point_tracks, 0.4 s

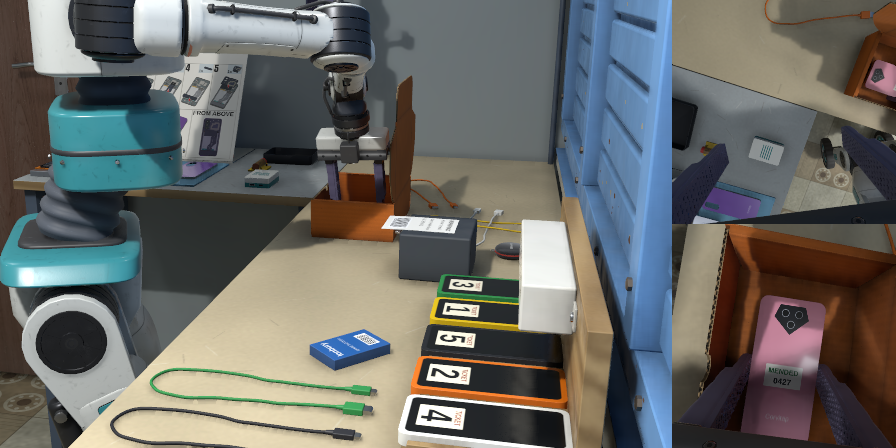R 46 -25 1575, 10 87 49, 97 1 -22, 72. L -36 -379 1771, 0 96 28, 24 27 -93, 128. Base. Camera 441, 0 -96 -28
0: (353.3, 153.4, 1.517)
1: (335.5, 209.8, 1.586)
2: (382.5, 210.2, 1.565)
10: (318.0, -9.5, 1.738)
11: (326.0, 50.7, 1.702)
12: (310.9, 45.7, 1.840)
base: (0.000, 0.000, 0.000)

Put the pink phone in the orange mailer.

0: (353.2, 155.3, 1.518)
1: (331.8, 211.4, 1.588)
2: (386.4, 211.9, 1.564)
10: (317.9, -9.5, 1.737)
11: (325.9, 50.6, 1.702)
12: (310.8, 45.6, 1.840)
